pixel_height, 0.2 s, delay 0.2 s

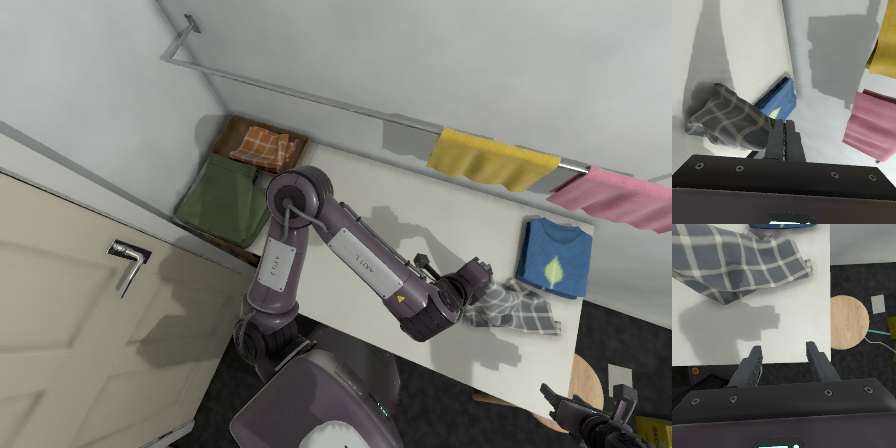R 435 806 -148, 10 96 28, 95 0 -33, 56. L 274 728 127, 67 62 42, 46 -78 42, 2. Base. Camera 988, -8 94 32, 100 9 0

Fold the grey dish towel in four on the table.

R560395182 L485265291500500500498 B500500500
